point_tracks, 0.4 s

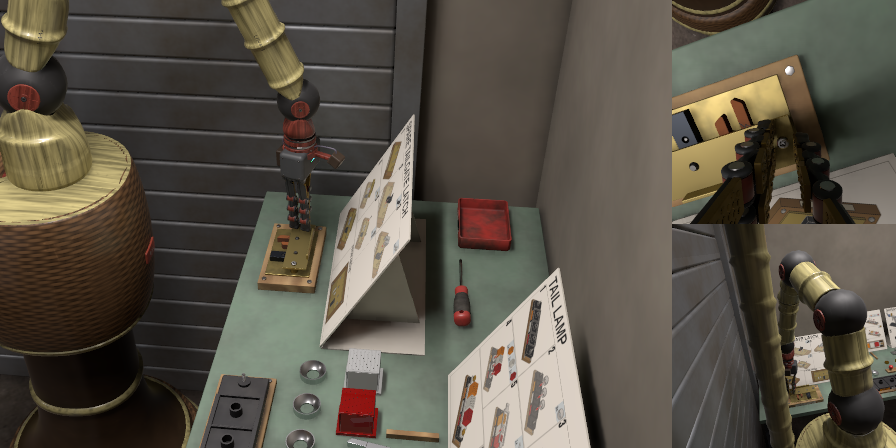R -70 -13 1719, 0 80 60, 38 -55 74, 16. Base. Camera 1078, 0 -80 -59
0: (300.0, 168.8, 1.648)
1: (298.1, 221.6, 1.706)
2: (305.2, 212.1, 1.733)
base: (0.000, 0.000, 0.000)

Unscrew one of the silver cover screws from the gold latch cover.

0: (300.2, 169.2, 1.649)
1: (294.1, 219.7, 1.713)
2: (309.9, 215.1, 1.726)
